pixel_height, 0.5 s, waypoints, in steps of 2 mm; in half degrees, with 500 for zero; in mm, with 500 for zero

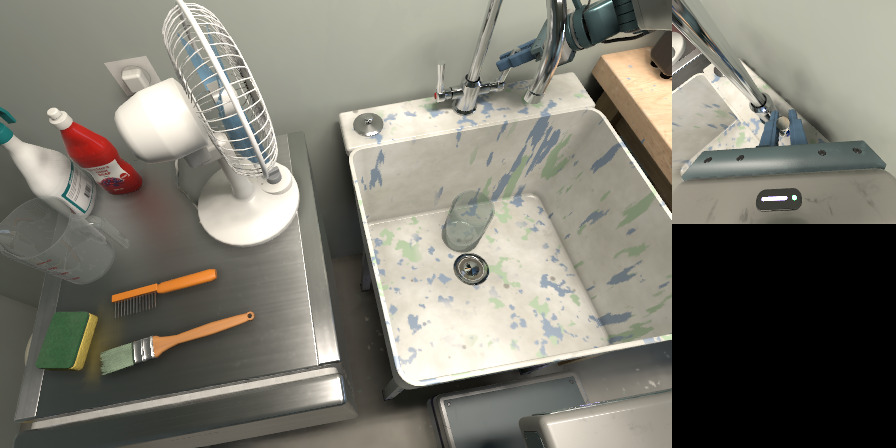R 303 550 655, -65 69 31, 50 8 86, 13. Camera 1515, -6 88 47, 100 7 0

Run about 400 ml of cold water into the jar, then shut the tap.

R509070480542455480487
